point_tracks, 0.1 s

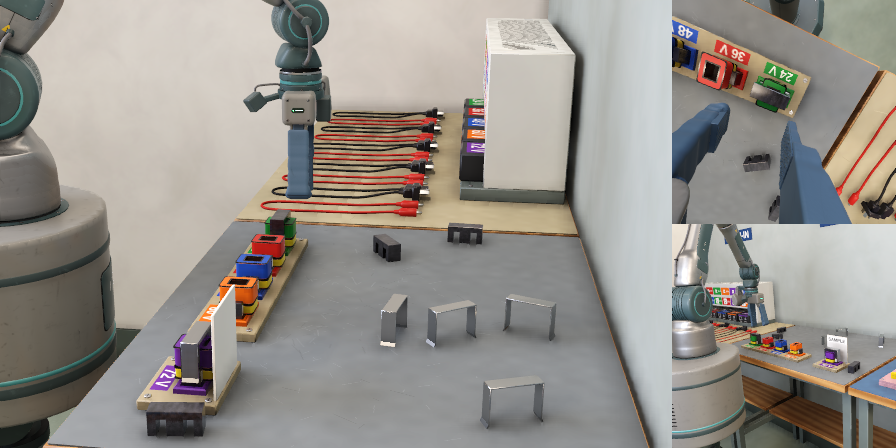R -52 -63 1467, 1 96 29, 4 -29 95, 65. Camera 481, 0 -96 -29
0: (300.2, 105.3, 1.431)
1: (299.3, 189.6, 1.427)
2: (303.5, 175.7, 1.507)

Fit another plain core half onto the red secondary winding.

0: (337.1, 104.4, 1.430)
1: (340.6, 188.9, 1.425)
2: (334.2, 174.7, 1.507)
